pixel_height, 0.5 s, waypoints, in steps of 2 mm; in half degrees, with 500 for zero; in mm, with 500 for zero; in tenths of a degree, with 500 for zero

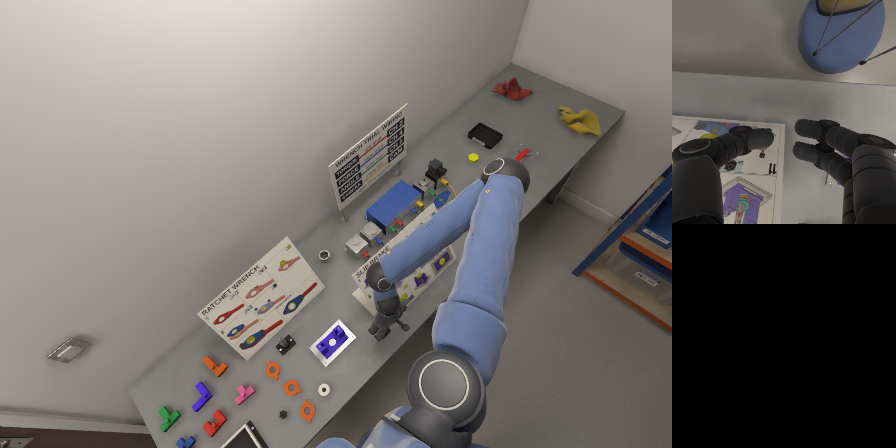R -1 1355 382, 0 100 1, -74 1 -67, 22, tips 0 -23 159, 15 21 160, -15 22 161. Base. Camera 2245, -12 85 52, 99 14 0

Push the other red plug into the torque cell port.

R411312418499500500501t500501500i500500499m500500499 B500500500
